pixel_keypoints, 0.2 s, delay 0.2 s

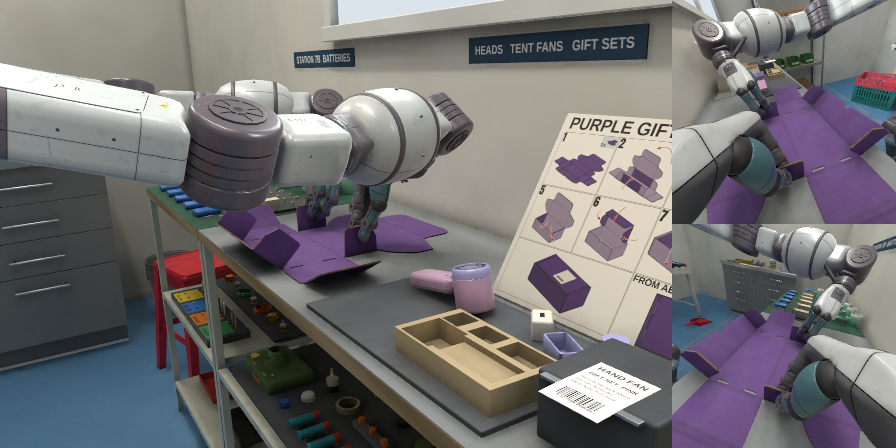R 49 11 1170, -28 96 8, -46 -21 86, 0, tips 21 49 153, 28 66 155, 5 67 154. L -52 -34 1363, -28 96 8, -46 -21 87, 0, tips 20 -49 153, 25 -66 154, 5 -67 154. Base. Camera 368, -6 -96 -26

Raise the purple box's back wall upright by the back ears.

R524411484521506496516503496t505530487i501479491m501492496 L475392483470473494473475493t506470487i504521491m501508496 B500500500
